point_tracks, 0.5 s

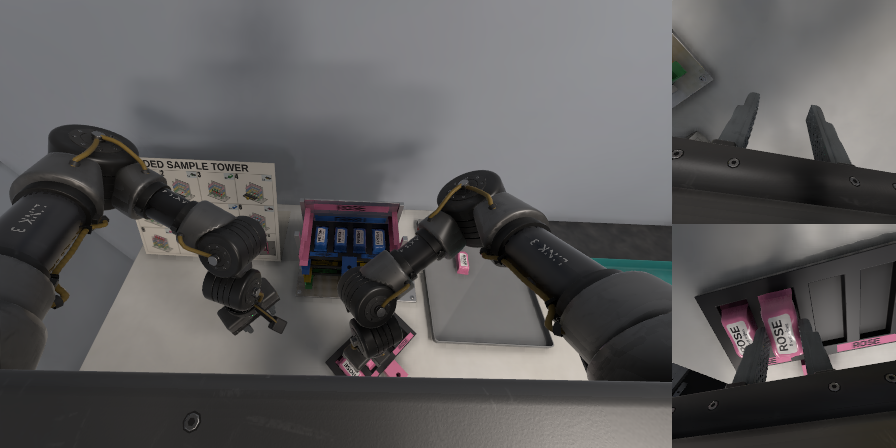R 70 307 670, 0 56 83, 75 -55 37, 31. L -176 220 647, 0 56 83, -74 56 -38, 51. Base. Head 1 56. Camera 772, 0 -56 -83
0: (369.2, 340.0, 0.571)
1: (356.4, 358.6, 0.660)
2: (371.5, 343.3, 0.679)
10: (245.8, 300.6, 0.548)
11: (246.3, 328.4, 0.634)
12: (271.9, 307.5, 0.660)
base: (0.000, 0.000, 0.000)
head: (0.017, 0.976)

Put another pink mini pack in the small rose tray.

0: (370.9, 343.2, 0.581)
1: (359.0, 359.8, 0.672)
2: (372.0, 346.3, 0.689)
10: (245.6, 300.7, 0.548)
11: (246.1, 328.4, 0.633)
12: (271.7, 307.6, 0.660)
